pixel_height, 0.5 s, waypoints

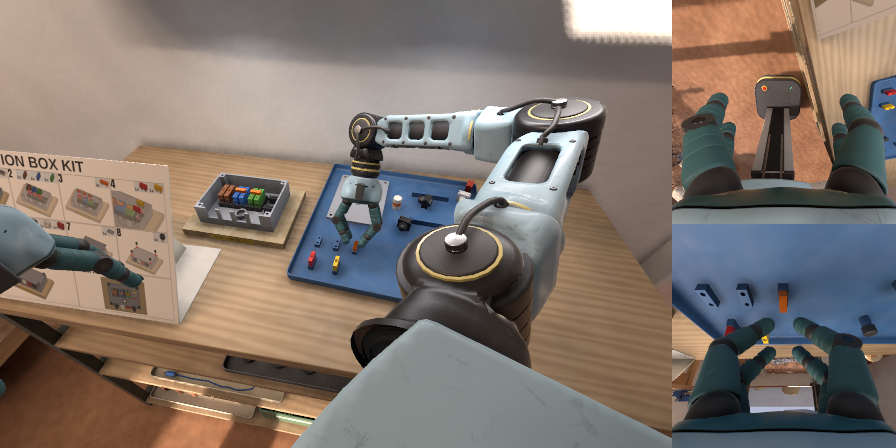R 43 480 436, -12 86 -49, 97 0 -24, 18, tips 18 -17 131, 19 17 131, -19 17 131, -19 -17 131. L -279 279 145, 0 100 0, 51 0 86, 112, tips 19 66 131, 19 -66 131, -19 -66 131, -19 66 131. Base. Head -59 45. Camera 545, 0 71 70, 100 0 0

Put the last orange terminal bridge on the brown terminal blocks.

R354244036501501501499i500500500m500500500r500500500 L058316266 B500500500 E501500
